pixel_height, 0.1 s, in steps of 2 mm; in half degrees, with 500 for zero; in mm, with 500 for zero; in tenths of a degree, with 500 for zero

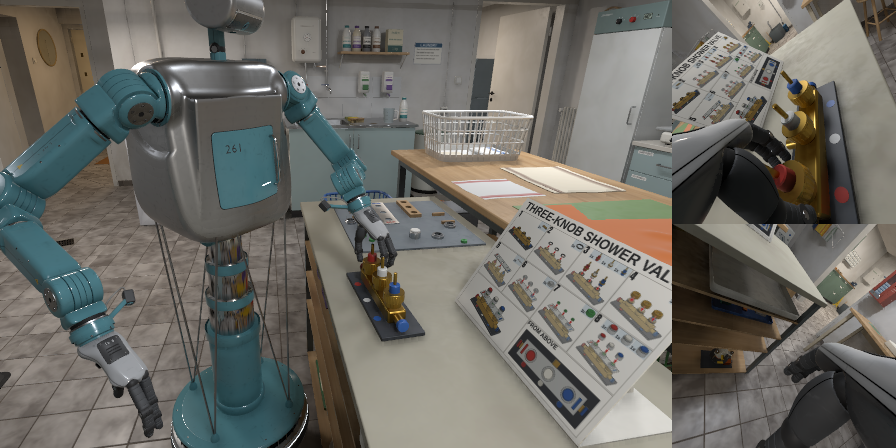R -337 539 526, 0 100 0, 80 0 -60, 96, tips 15 -12 123, 21 106 124, 4 106 125. L 98 462 936, 0 100 1, -74 0 67, 59, tips 16 -10 124, 24 -83 125, 6 -84 125. Base. Camera 1337, 0 36 93, 100 -1 0

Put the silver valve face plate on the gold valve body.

L371258441500500500499t498499500i500499500m500500500 B500500500
